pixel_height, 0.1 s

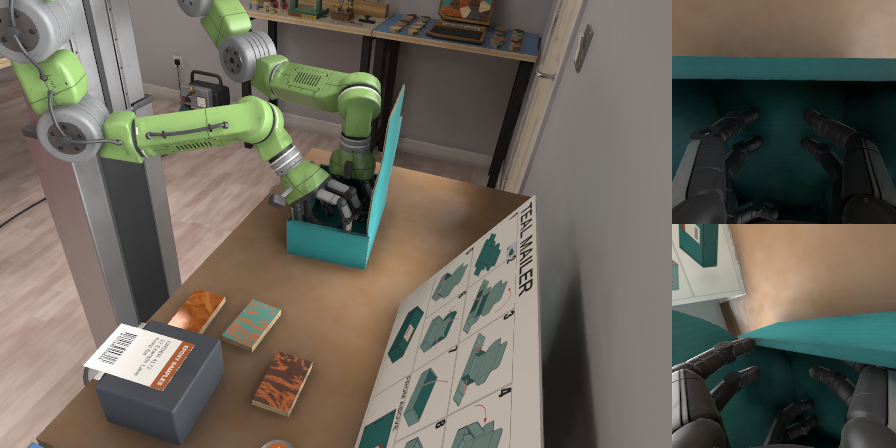R 41 536 733, 64 72 -28, -62 69 36, 57, tips 18 -37 137, 18 35 136, -18 36 136, -18 -36 136. L 63 575 870, -1 100 1, 97 1 -26, 47, tips 19 28 147, 18 -35 148, -18 -33 147, -18 29 147. Base. Camera 593, 4 58 82, 100 -6 0

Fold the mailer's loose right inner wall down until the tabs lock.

R335234047506505502483t500521491i500501501m500500500r500500500 L346209013501500499493t500500500i500508500m500503500r500503501 B500500500
